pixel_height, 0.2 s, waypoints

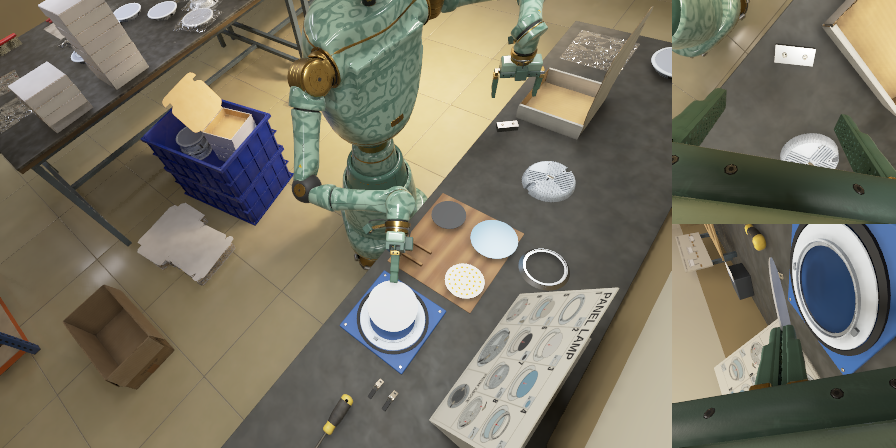R -5 974 449, -15 42 -90, 6 91 41, 0. L 424 904 1033, 1 100 -1, 99 -1 -15, 110. Base. Camera 1087, -14 83 54, 99 17 0

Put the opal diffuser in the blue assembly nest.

R392283104500501500501 L513091183
